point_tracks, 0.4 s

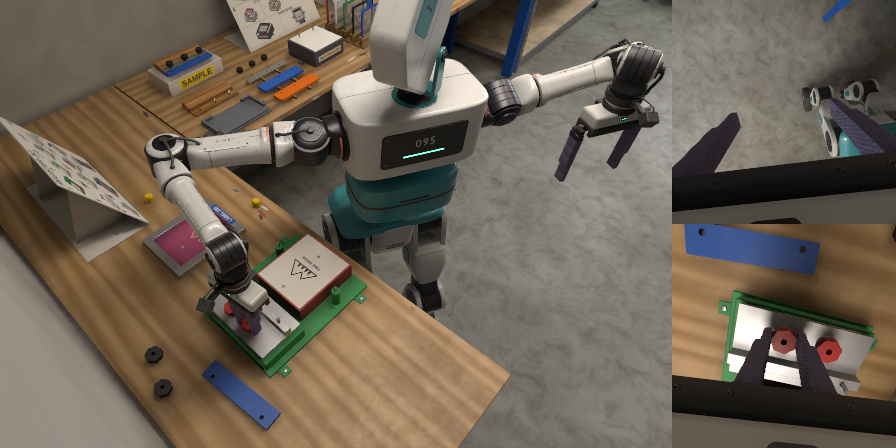R -196 224 1064, 2 66 75, -80 -44 41, 34. L 572 -127 1076, 2 66 75, -96 23 -18, 128. Base. Camera 1026, -2 -66 -75
0: (238.4, 293.1, 0.973)
1: (256.5, 328.8, 1.052)
2: (239.3, 316.2, 1.075)
10: (608.0, 123.9, 0.986)
11: (558.0, 174.0, 1.063)
12: (614.1, 160.2, 1.089)
base: (0.000, 0.000, 0.000)

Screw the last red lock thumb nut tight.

0: (238.9, 293.2, 0.973)
1: (247.7, 326.6, 1.057)
2: (248.5, 318.6, 1.070)
10: (608.1, 123.9, 0.986)
11: (558.0, 174.0, 1.063)
12: (614.1, 160.2, 1.089)
